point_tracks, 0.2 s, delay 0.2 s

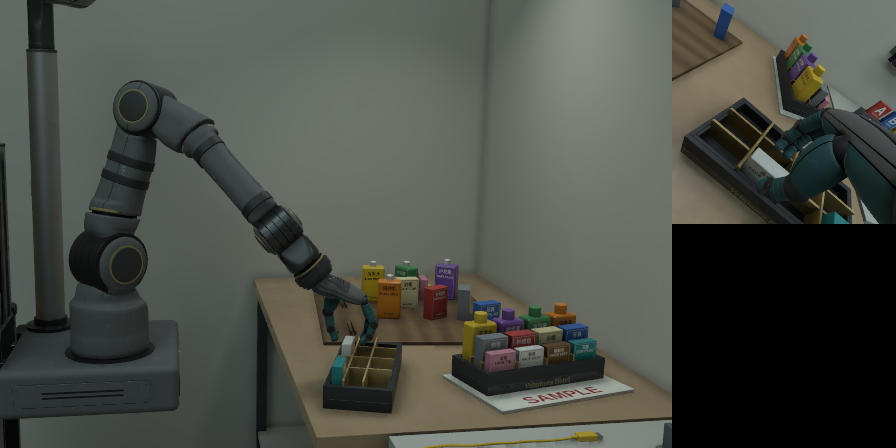R 22 184 1352, 3 95 31, 99 0 -11, 34, tips 13 16 105, 18 63 105, 4 63 106. Base. Camera 470, 2 -99 -16
0: (346.0, 266.6, 1.315)
1: (331.8, 333.8, 1.355)
2: (364.5, 334.3, 1.349)
3: (0.013, 0.016, 0.105)
4: (0.018, 0.063, 0.105)
5: (0.004, 0.063, 0.106)
base: (0.000, 0.000, 0.000)

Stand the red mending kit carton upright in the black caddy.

0: (364.6, 244.5, 1.366)
1: (353.0, 307.4, 1.416)
2: (384.0, 309.0, 1.403)
